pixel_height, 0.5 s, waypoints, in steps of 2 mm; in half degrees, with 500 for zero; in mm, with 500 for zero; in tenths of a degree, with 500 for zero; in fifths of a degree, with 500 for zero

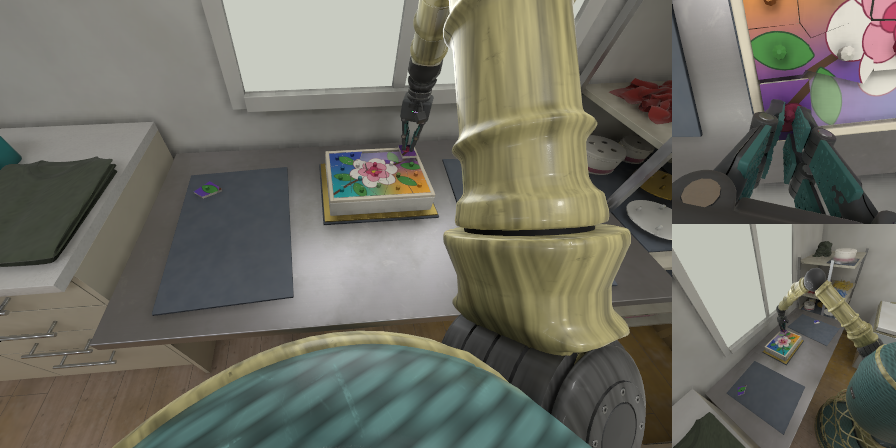R 235 531 788, 2 100 0, -94 2 33, 11. Base. Head -32 50. Camera 1430, 0 77 64, 100 0 0

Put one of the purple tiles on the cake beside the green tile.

R408142447500500500497 B500500500
